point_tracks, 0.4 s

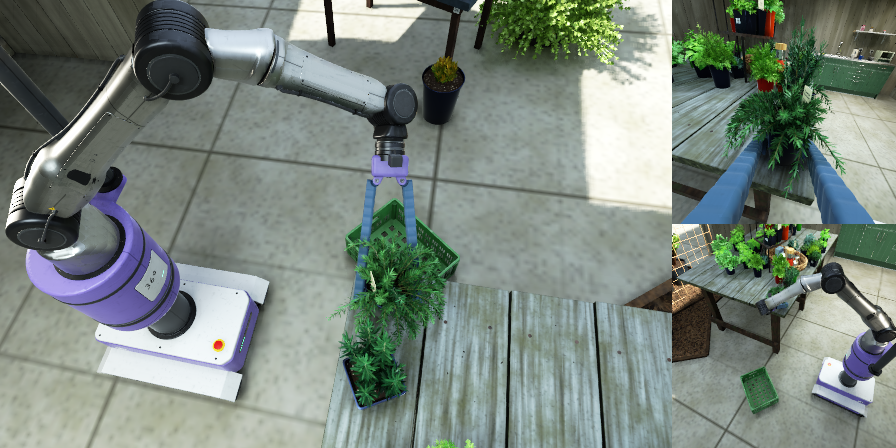R 114 160 991, 0 99 13, -100 -1 9, 84. Camera 1888, -8 -48 -87
0: (387.3, 241.7, 0.976)
1: (410.1, 295.8, 0.987)
2: (362.8, 294.5, 0.996)

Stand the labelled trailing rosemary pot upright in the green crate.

0: (386.8, 241.6, 0.976)
1: (406.9, 295.6, 0.987)
2: (365.6, 294.6, 0.996)
